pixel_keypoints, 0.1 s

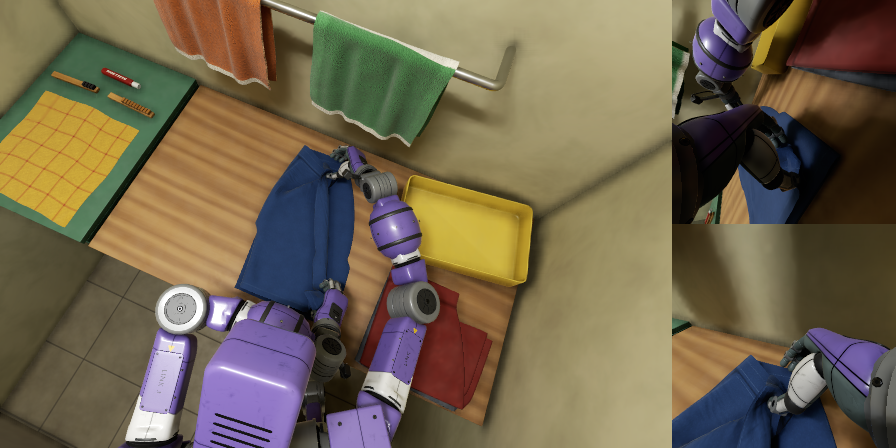R -10 -172 1061, -67 10 74, 22 -92 33, 51, tips 16 14 124, 21 79 125, 4 80 126, -12 80 122. L -35 203 934, -43 3 90, -57 77 -29, 51, tips 15 -14 124, 21 -79 125, 4 -80 126, -12 -80 122. Base. Camera 987, 5 -33 -94

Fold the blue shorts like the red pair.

R525396496494425499498397496t500500500i500500500m500501500r500500500 L506629495478632496493599496t500500500i500499500m500500500r500500500 B500500500
